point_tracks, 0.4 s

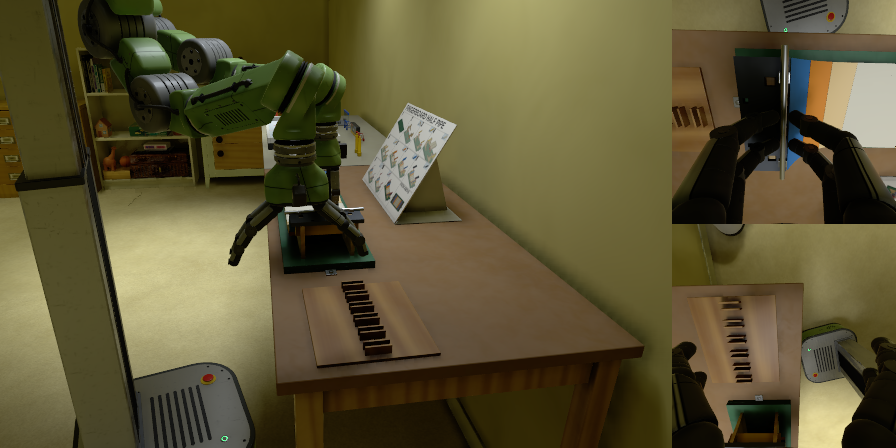R -57 50 728, 0 93 36, -99 6 -15, 126, tips 19 -96 131, 18 96 132, -18 96 133, -18 -96 132. L -25 -45 1058, 0 93 37, -15 -37 92, 9, tips 19 12 147, 18 -13 146, -18 -12 147, -18 13 146. Base. Camera 1259, 0 -93 -37
0: (295.1, 180.4, 0.685)
1: (344.4, 252.4, 0.738)
2: (249.7, 259.0, 0.717)
3: (0.019, -0.096, 0.131)
4: (0.018, 0.096, 0.132)
5: (-0.018, 0.096, 0.133)
6: (-0.018, -0.096, 0.132)
10: (323.0, 149.9, 1.013)
11: (322.9, 200.6, 1.072)
12: (324.5, 204.9, 1.045)
13: (0.019, 0.012, 0.147)
14: (0.018, -0.013, 0.146)
15: (-0.018, -0.012, 0.147)
16: (-0.018, 0.013, 0.146)
base: (0.000, 0.000, 0.000)

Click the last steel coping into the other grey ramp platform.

0: (294.9, 180.3, 0.685)
1: (344.3, 252.3, 0.738)
2: (249.6, 259.0, 0.717)
3: (0.019, -0.095, 0.132)
4: (0.018, 0.096, 0.133)
10: (323.3, 151.6, 1.015)
11: (323.4, 202.8, 1.069)
12: (324.5, 205.8, 1.051)
13: (0.019, 0.004, 0.147)
14: (0.018, -0.007, 0.146)
15: (-0.018, -0.004, 0.147)
16: (-0.018, 0.007, 0.146)
